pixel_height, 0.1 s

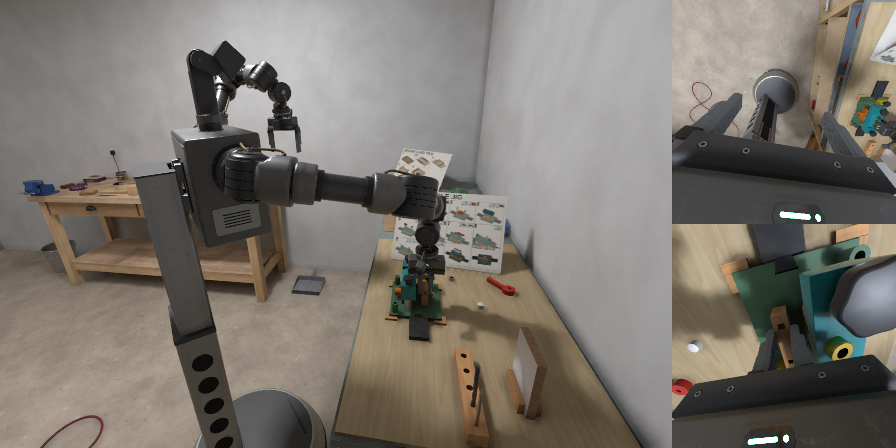R 258 619 923, 0 100 0, -98 0 22, 19. L -211 202 1327, 0 100 0, 90 0 -44, 110. Base. Camera 691, -2 37 93, 100 5 0

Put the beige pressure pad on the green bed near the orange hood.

R424290067500501500481 L285148488 B500500500
